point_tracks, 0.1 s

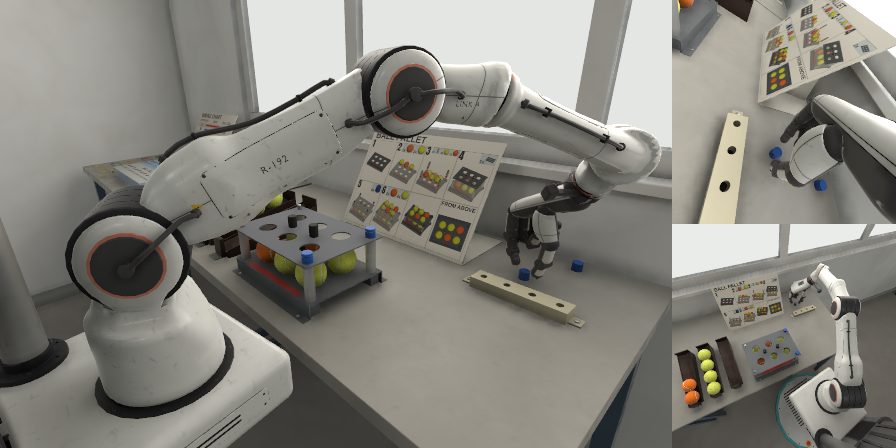R 408 84 824, 4 93 37, -28 -34 90, 22, tips 21 36 176, 21 97 178, 9 62 105, -14 57 93, -31 56 85. Base. Camera 436, -4 -93 -37
0: (533.5, 209.3, 0.780)
1: (532.6, 266.4, 0.805)
2: (518.3, 257.9, 0.843)
3: (0.021, 0.036, 0.176)
4: (0.021, 0.097, 0.178)
5: (0.009, 0.062, 0.105)
6: (-0.014, 0.057, 0.093)
7: (-0.031, 0.056, 0.085)
base: (0.000, 0.000, 0.000)

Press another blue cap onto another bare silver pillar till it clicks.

0: (532.8, 213.8, 0.784)
1: (531.9, 270.5, 0.809)
2: (517.7, 261.8, 0.847)
3: (0.021, 0.037, 0.177)
7: (-0.030, 0.056, 0.085)
